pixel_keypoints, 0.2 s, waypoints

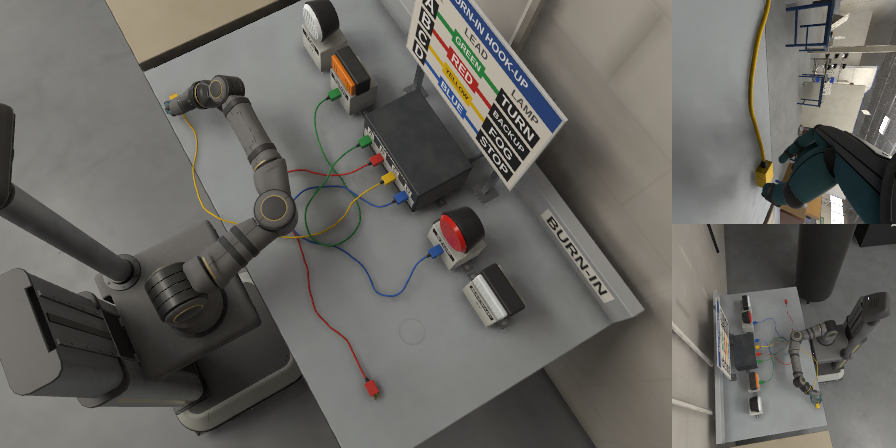R -401 -312 1395, -36 -37 86, -87 47 -15, 19, tips 13 18 104, 13 61 105, 5 37 62. Base. Camera 1255, 0 -32 -95

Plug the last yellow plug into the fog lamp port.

R347328515349310514334321514t500499500i500500500m500500500
